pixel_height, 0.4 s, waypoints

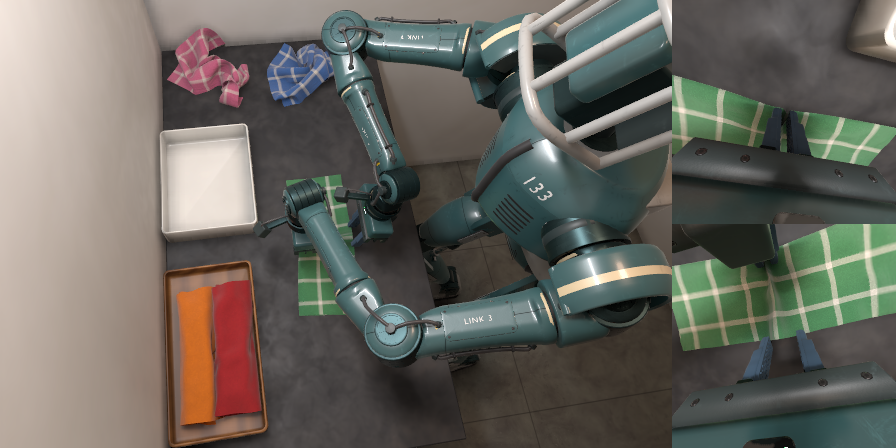R 104 1029 452, -30 95 -4, -15 0 99, 35. L -11 1049 434, -1 100 -1, -14 1 99, 9. Camera 1063, 5 91 42, 100 -6 0

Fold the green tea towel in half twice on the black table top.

R354232033 L302243010500500499497
